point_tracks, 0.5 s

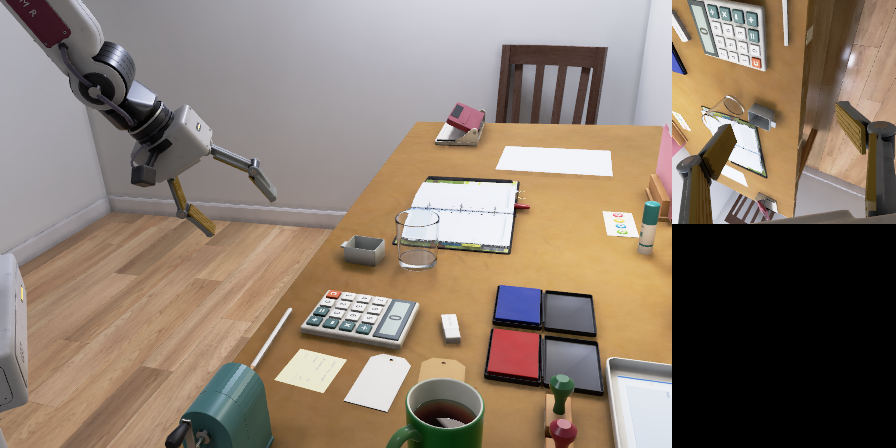R -153 -21 920, 54 62 56, -84 45 32, 111. Camera 519, -6 -91 -41
0: (185.3, 157.1, 0.853)
1: (271.3, 190.0, 0.899)
2: (205.7, 227.8, 0.941)

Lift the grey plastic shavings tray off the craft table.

0: (204.3, 156.4, 0.902)
1: (284.6, 179.7, 0.953)
2: (233.5, 229.3, 0.965)
